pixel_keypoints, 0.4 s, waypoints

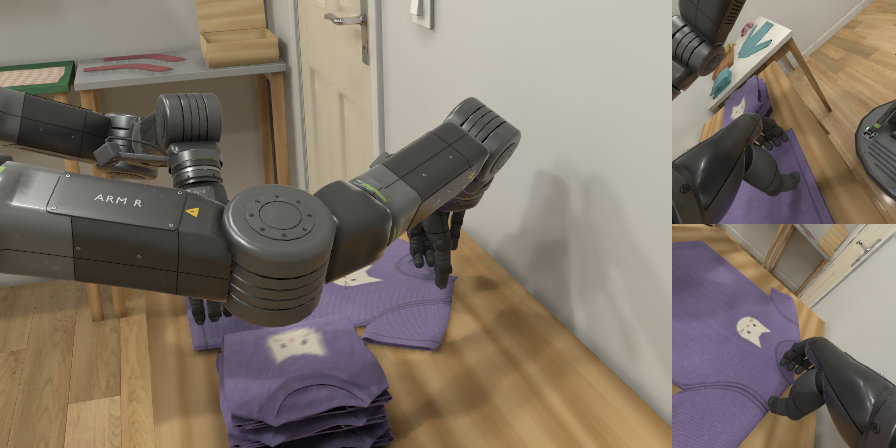R 122 55 1080, 4 93 36, -24 -34 91, 50, tips 15 15 124, 21 79 125, 4 80 125, -12 80 122, -27 82 109. L -162 92 1019, 5 93 37, -24 -35 91, 50, tips 15 -15 124, 21 -79 125, 4 -80 125, -12 -80 122, -27 -82 109. Base. Camera 489, -5 -93 -37

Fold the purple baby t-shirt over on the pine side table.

R593451506604600504584566507t500499500i500500500m500500500r500500500l500500500 L357497507364613509371654505t500501500i500500500m500500500r500500500l500500500 B500500500
